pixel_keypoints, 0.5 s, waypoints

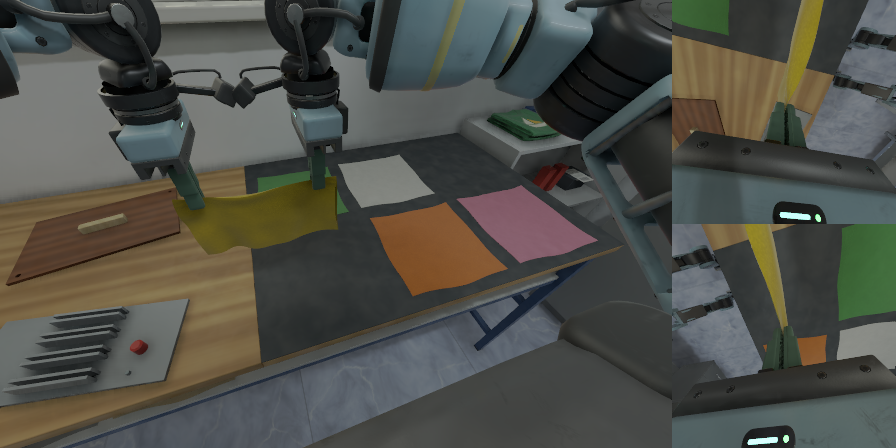R -30 -73 399, 0 71 70, -30 -67 68, 2. L -208 -37 360, -1 71 70, 30 67 -68, 2. Base. Head -18 45. Camera 482, 0 -71 -71

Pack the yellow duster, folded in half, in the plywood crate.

R476317501483439497479426505 L318338501359470498361453506 B506558500
